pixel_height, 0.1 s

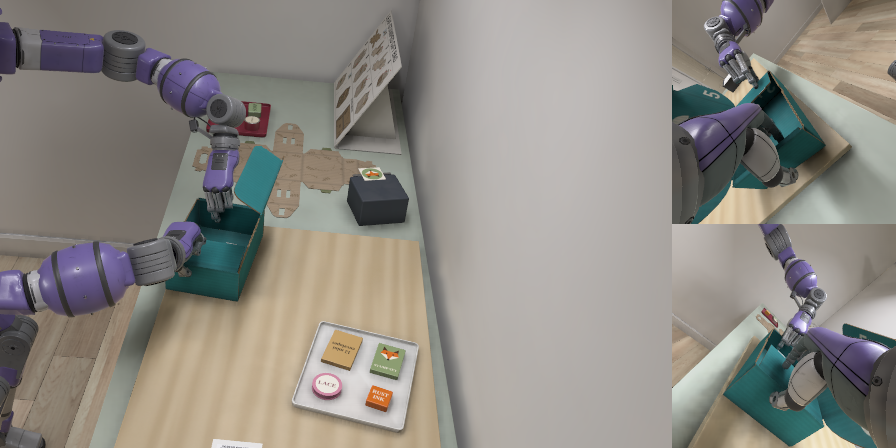R -195 940 1151, 24 88 41, 4 -43 90, 26, tips 15 19 124, 15 77 126, 6 44 74, -10 40 66. L -160 968 1366, 17 99 0, 14 -3 99, 25, tips 15 -19 124, 16 -75 125, 6 -43 73, -10 -41 66. Base. Camera 1038, 6 58 81, 99 -10 0

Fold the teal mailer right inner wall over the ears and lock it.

R190262087482504507501t500500500i500499500m499500500r500500499 L219214059501500501501t500499500i500500500m499496510r500500500 B500500500
